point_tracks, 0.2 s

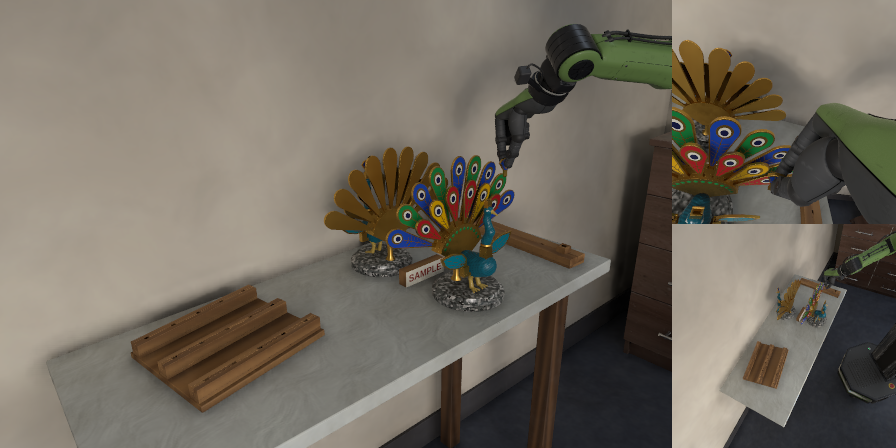R 316 -120 990, -6 94 35, -26 -35 90, 0, tips 15 39 124, 16 53 126, 7 45 63, -10 43 56. Base. Camera 1317, -6 -93 -37
0: (516.6, 92.3, 0.948)
1: (508.0, 159.6, 0.981)
2: (502.1, 157.0, 0.999)
3: (0.015, 0.039, 0.124)
4: (0.016, 0.053, 0.126)
5: (0.007, 0.045, 0.063)
6: (-0.010, 0.043, 0.056)
base: (0.000, 0.000, 0.000)

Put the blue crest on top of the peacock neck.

0: (517.3, 91.9, 0.947)
1: (508.6, 159.3, 0.979)
2: (502.5, 156.7, 0.998)
3: (0.016, 0.050, 0.121)
4: (0.018, 0.041, 0.121)
6: (-0.010, 0.042, 0.056)
base: (-0.017, 0.000, 0.062)
